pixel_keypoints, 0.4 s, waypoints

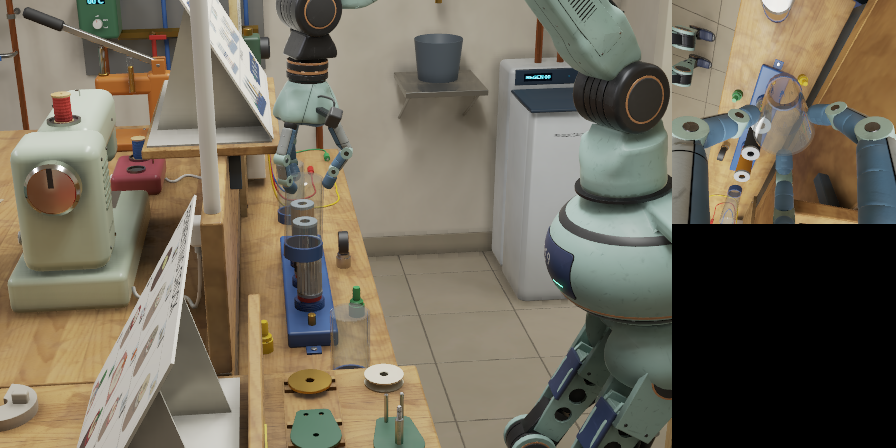R -46 -67 1499, -3 94 35, -100 -5 4, 51, tips 0 -34 146, 29 16 146, -29 17 146. Base. Camera 747, -2 -93 -37

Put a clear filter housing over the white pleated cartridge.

R477291549492407547457403550t500519493i477488491m522485490 B500500500
